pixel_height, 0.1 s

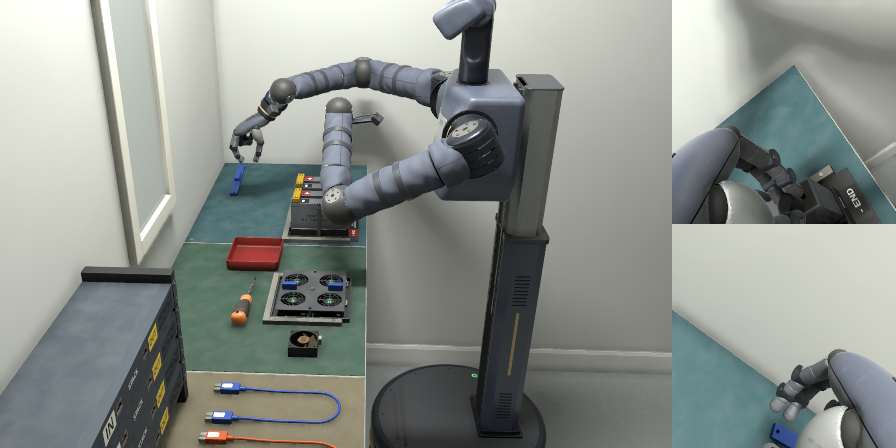R -252 722 1883, 0 100 0, -100 0 3, 26, tips 15 27 124, 24 67 126, 7 67 125, -10 40 66, -21 39 59. L 27 730 1831, 0 100 -1, -2 -1 -100, 9, tips 16 -34 124, 24 -56 126, 7 -59 125, -10 -43 56, -22 -42 51. Base. Camera 874, 0 45 90, 100 0 0

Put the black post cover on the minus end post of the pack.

R247157151500500500501t500500500i500500500m500501500r500499500l500500500 L343167134501503500491t501488496i499508497m500505498r500500500l500500500 B500500500
